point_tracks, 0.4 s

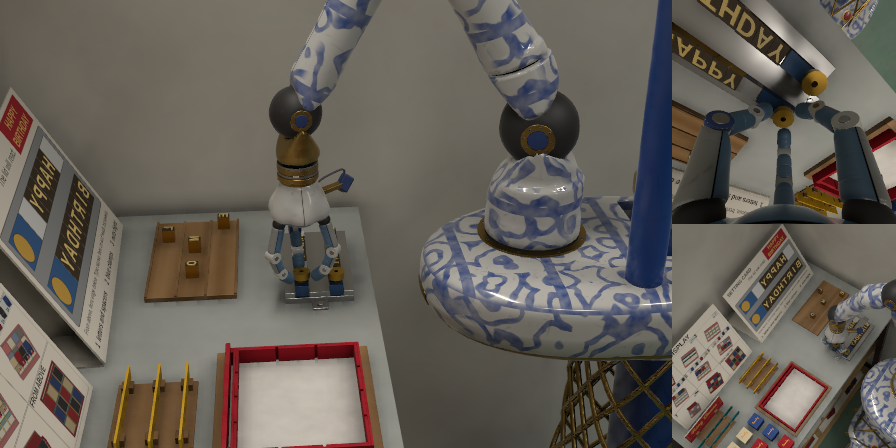R -52 68 1625, 2 89 46, 19 45 -87, 31, tips 0 -23 146, 20 12 146, -20 12 147. Base. Camera 851, -2 -89 -46
0: (297.7, 196.1, 1.570)
1: (297.6, 259.9, 1.647)
2: (303.1, 276.4, 1.603)
3: (0.000, -0.023, 0.146)
4: (0.020, 0.012, 0.146)
5: (-0.020, 0.012, 0.147)
base: (0.000, 0.000, 0.000)

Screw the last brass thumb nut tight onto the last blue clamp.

0: (298.4, 196.2, 1.570)
1: (287.5, 264.1, 1.636)
2: (314.3, 272.0, 1.614)
3: (0.000, -0.021, 0.146)
4: (0.018, 0.011, 0.146)
5: (-0.018, 0.010, 0.147)
